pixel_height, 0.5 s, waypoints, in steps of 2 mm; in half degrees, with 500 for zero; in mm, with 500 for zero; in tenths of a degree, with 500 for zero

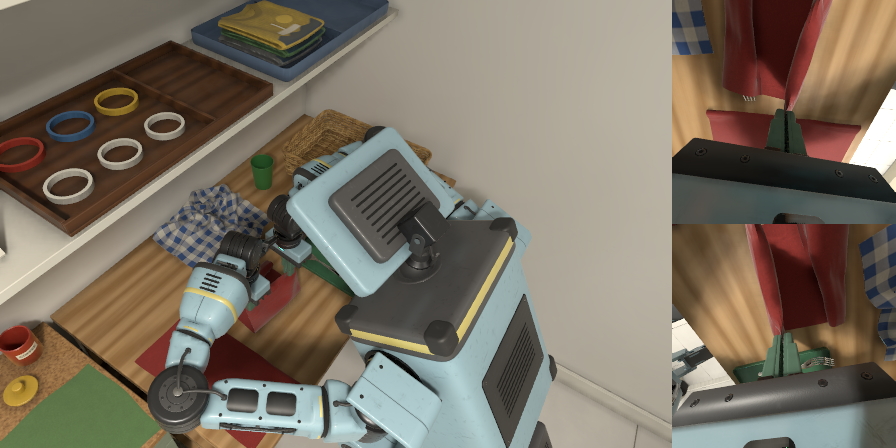R -55 960 703, 1 100 -1, -78 1 62, 2. L -143 960 596, 1 100 0, 79 -1 -62, 2. Base. Camera 1867, 5 74 67, 100 -7 0

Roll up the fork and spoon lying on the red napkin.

R276260456500500500498 L237293455500500500498
